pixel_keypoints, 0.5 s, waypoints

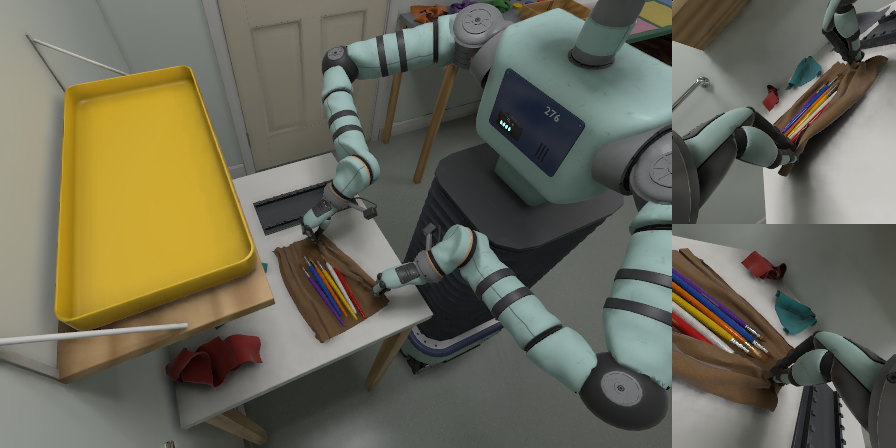R -49 34 811, -7 61 79, -91 28 -30, 0, tips 11 37 105, 18 42 105, 3 37 105. L 94 144 730, -30 55 78, 89 -13 43, 0, tips 11 -31 105, 17 -39 105, 6 -39 106. Base. Camera 709, 3 -59 -80

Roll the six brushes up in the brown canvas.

R489466502489515500481517499t504519493i498486494m502496498 L566559505547597504537601500t503479492i499511494m498507496
